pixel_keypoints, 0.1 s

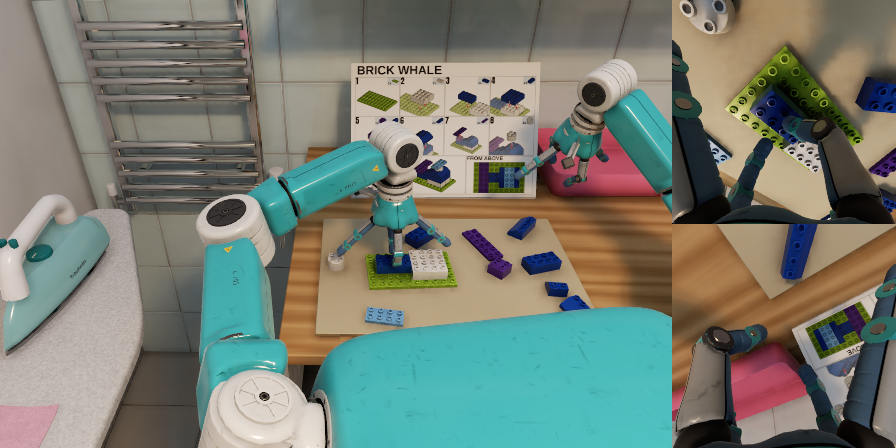R 443 -106 1060, -1 57 82, -25 -80 55, 46, tips 0 -29 124, 96 0 109, 0 30 123, -93 0 112. L 106 51 984, 5 81 58, -6 -57 82, 19, tips 0 8 123, 96 0 109, 0 -25 123, -96 0 109. Base. Camera 667, -1 -82 -58

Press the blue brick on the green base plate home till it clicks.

R746353500t500500500i501500499m500500500r496500497 L557460503555534500557552505t500496500i501500500m500499500r499500500 B500500500
